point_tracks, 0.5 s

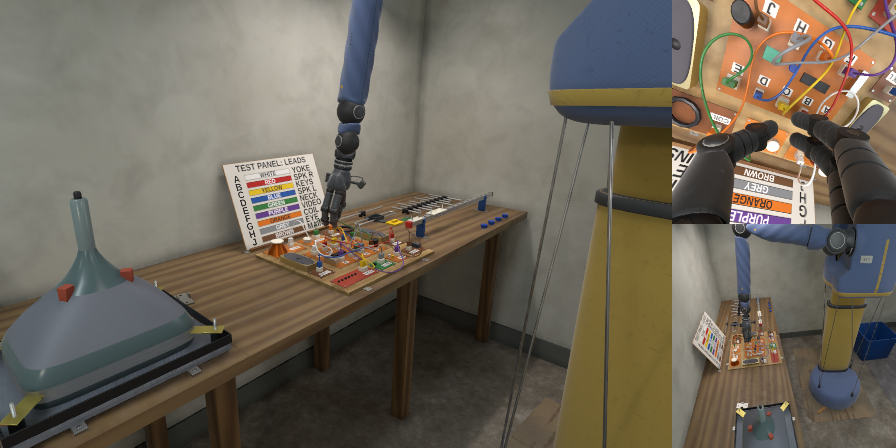R -10 -13 1416, -18 94 29, -35 21 -91, 15, tips 0 -19 176, 15 18 178, -15 19 178. Base. Camera 1232, 0 -96 -29
0: (338.3, 184.6, 1.382)
1: (333.8, 218.2, 1.432)
2: (330.0, 220.3, 1.400)
3: (0.000, -0.019, 0.176)
4: (0.015, 0.018, 0.178)
5: (-0.015, 0.019, 0.178)
base: (0.000, 0.000, 0.000)

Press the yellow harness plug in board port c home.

0: (338.0, 195.6, 1.393)
1: (333.4, 228.4, 1.443)
2: (329.7, 230.7, 1.412)
3: (0.000, -0.019, 0.177)
5: (-0.015, 0.019, 0.177)
